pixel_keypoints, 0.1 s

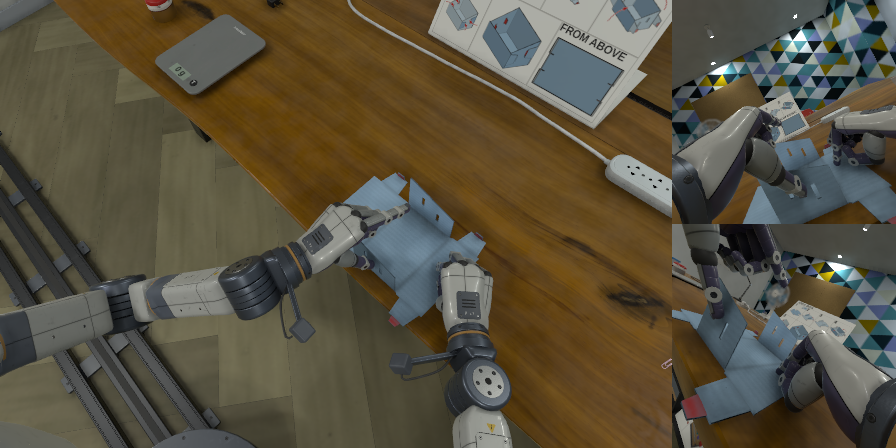R 179 76 797, -1 -24 97, 7 -97 -23, 0, tips 21 44 80, 17 49 125, 6 43 74, -10 40 66, -22 39 60. L 77 20 736, 76 0 65, -42 77 49, 71, tips 15 12 123, 15 -104 124, 6 -44 74, -10 -40 66, -21 -39 60. Camera 758, -9 -48 -87

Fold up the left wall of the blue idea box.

R622607513602577511604560512t500499499i501495498m500500500r500500500l500499500 L503505522546537518572475525t499499501i500499500m500500500r500500500l500500500
